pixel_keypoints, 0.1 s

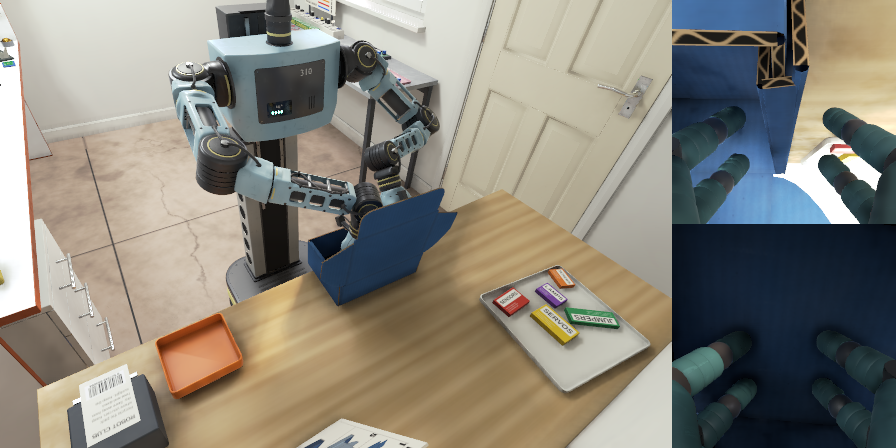R 51 120 952, -6 75 66, 80 -36 49, 41, tips 19 -29 131, 19 29 131, -19 28 131, -19 -28 131. L 182 37 977, 30 95 7, 86 -30 41, 49, tips 18 33 131, 19 -33 131, -19 -33 131, -19 33 131. Base. Camera 1513, 5 -75 -66

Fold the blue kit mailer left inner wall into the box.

R523522506511579508526566504t500501500i500498500m500500500r500501500 L564435445577500468560509473t500494500i500508499m500508499r500492499 B500500500
